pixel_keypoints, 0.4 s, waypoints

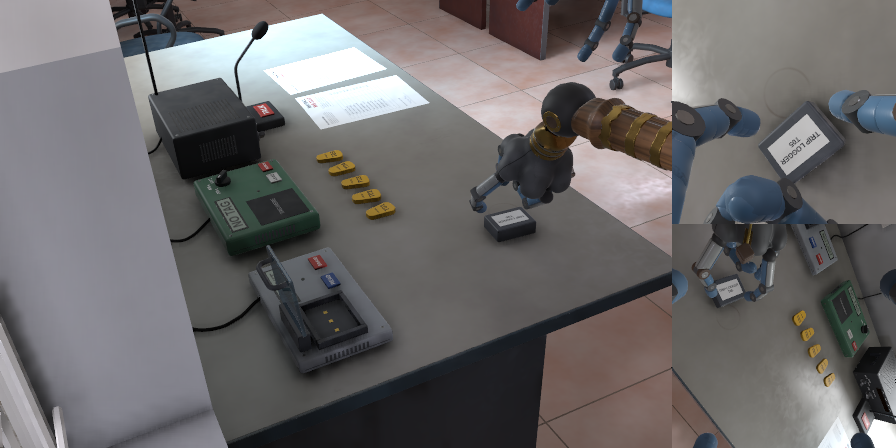R 426 -358 1363, -60 79 13, -62 -56 56, 195, tips 0 -110 179, 109 0 179, 0 109 179, -109 0 179. L 326 -48 1378, -9 43 90, 95 -23 20, 105, tips 0 62 179, 40 0 179, 0 -62 179, 26 0 114. Camera 830, -8 -83 -56

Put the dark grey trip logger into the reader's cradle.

R774132500780243500687170500 L693443521703477520641501520t500500500i500500500m500500500r499500500
